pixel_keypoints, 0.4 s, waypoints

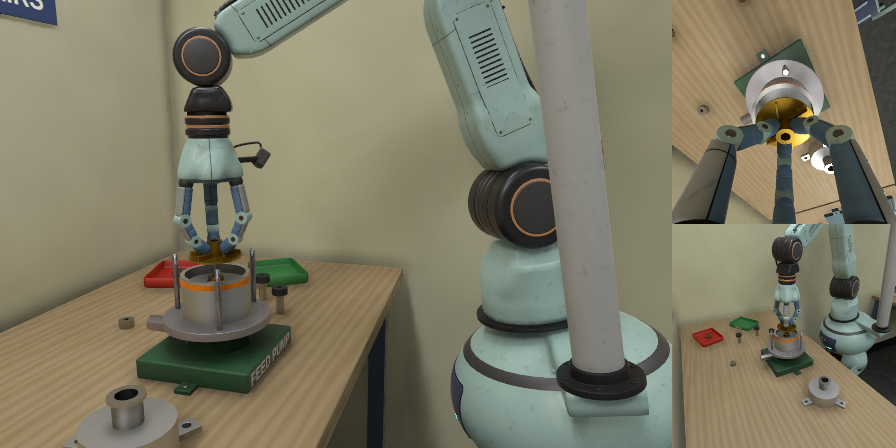R -174 27 741, 1 98 21, 26 20 -94, 15, tips 0 -14 146, 14 9 146, -14 8 146. Base. Camera 356, 0 -98 -20

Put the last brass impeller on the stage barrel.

R375424506379546496379551515t500514493i482487488m519490488 B500500500
